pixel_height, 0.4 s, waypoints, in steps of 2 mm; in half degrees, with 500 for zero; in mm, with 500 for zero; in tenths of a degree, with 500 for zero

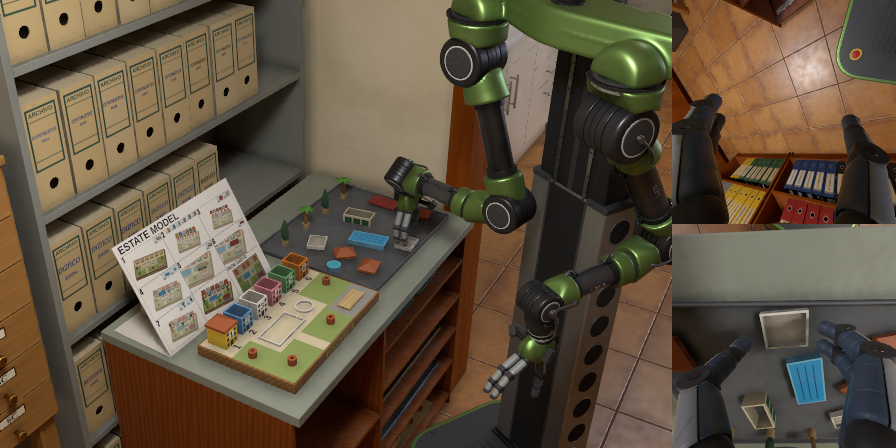R 213 1260 2029, 0 100 0, -46 0 -89, 72, tips 0 -45 145, 12 44 147, -12 44 147. L 402 1267 1371, -38 90 -22, 79 43 44, 126, tips 0 75 145, 12 -74 147, -12 -74 147. Base. Camera 2095, 0 52 85, 100 0 0

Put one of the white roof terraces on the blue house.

R405240402500500500501t500499500i500501500m500501500 L513390414 B500500500
